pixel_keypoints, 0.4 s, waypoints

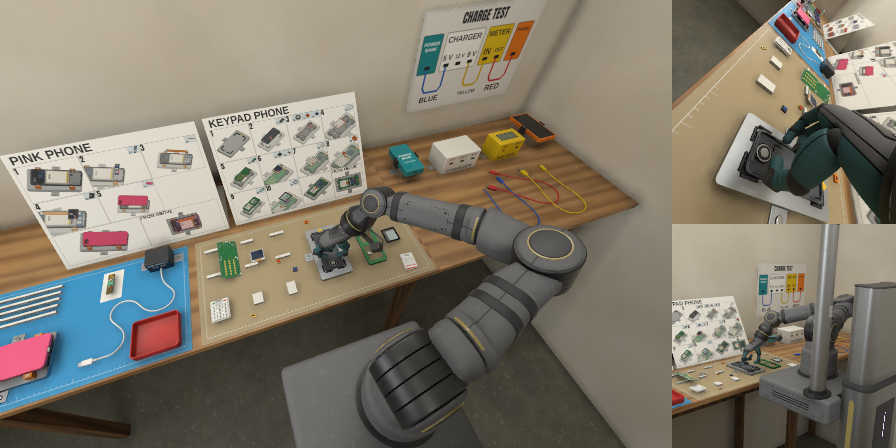R -11 85 780, 1 63 78, -100 6 -4, 10, tips 15 23 90, 15 56 92, 5 36 62. Base. Camera 692, 0 -62 -78

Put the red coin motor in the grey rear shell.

R461499493471542494461543495t500502500i500499501m500500500
